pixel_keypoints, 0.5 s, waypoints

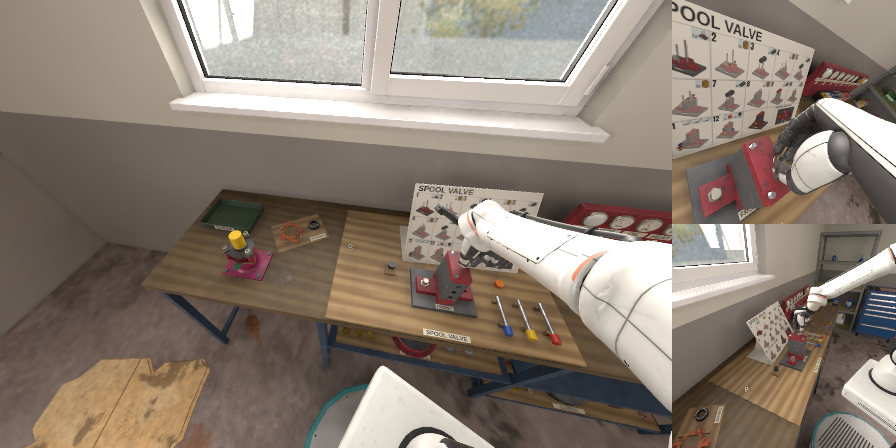R 407 117 692, 0 68 73, 87 -36 33, 10, tips 21 53 175, 33 85 178, 9 85 177, -15 61 80, -31 59 73. Base. Camera 807, 0 -69 -73

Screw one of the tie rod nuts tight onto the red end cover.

R648515507625551517633555494t501505499i500497499m500496498r500500499l501500499 B500500500
